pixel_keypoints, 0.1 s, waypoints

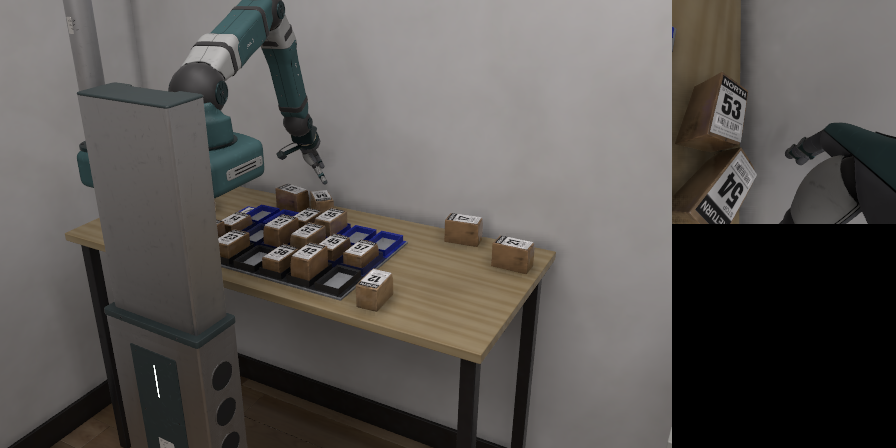R -43 -148 2115, 44 80 42, -15 -39 91, 96, tips 15 -18 120, 21 109 123, 4 112 122. Base. Camera 851, -3 -91 -40

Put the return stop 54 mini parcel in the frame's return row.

R464391510489446512481427511t500499499i500504497m500502499 B500500500
